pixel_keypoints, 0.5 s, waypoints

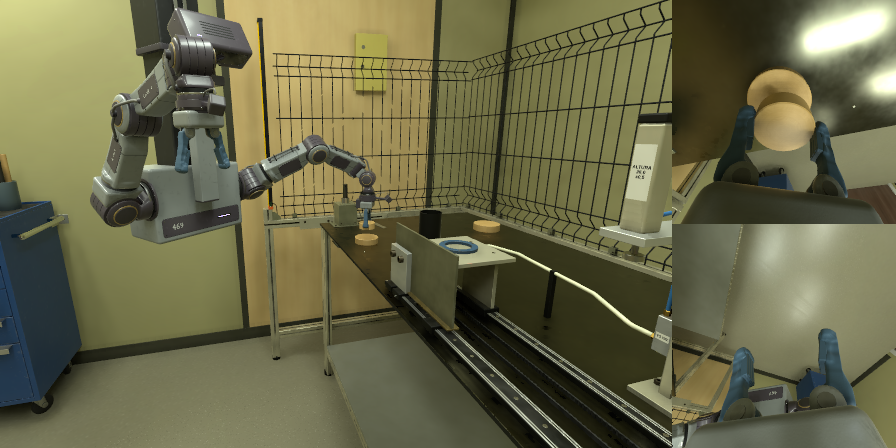R -238 -107 646, 1 97 25, -58 21 -79, 72. L 128 -6 1464, 2 97 24, -26 24 -93, 60. Base. Camera 1294, -1 -97 -25

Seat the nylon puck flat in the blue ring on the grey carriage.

R361305500 L542388416540438420543434416 B500500500
